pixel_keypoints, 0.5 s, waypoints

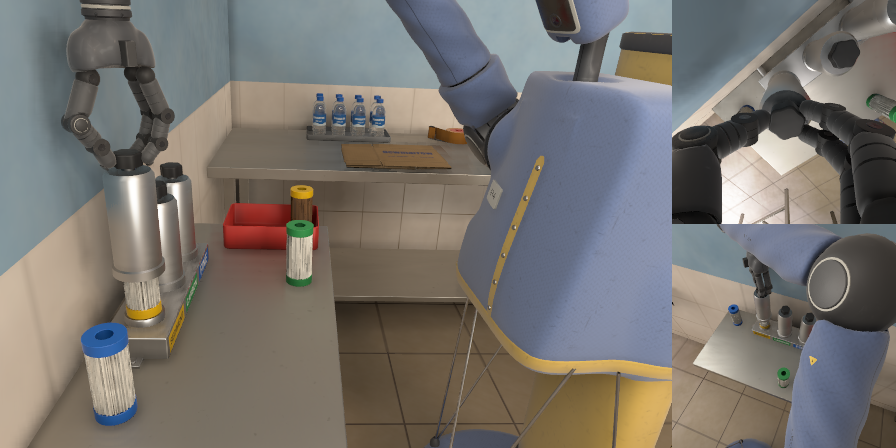R -303 -103 714, -5 92 39, 63 -28 73, 30, tips 0 -26 175, 15 26 177, -15 27 177. Base. Camera 511, 5 -92 -39

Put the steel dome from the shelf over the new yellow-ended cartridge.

R285342541284467546305458530t500526489i500479493m500479493 B500500500
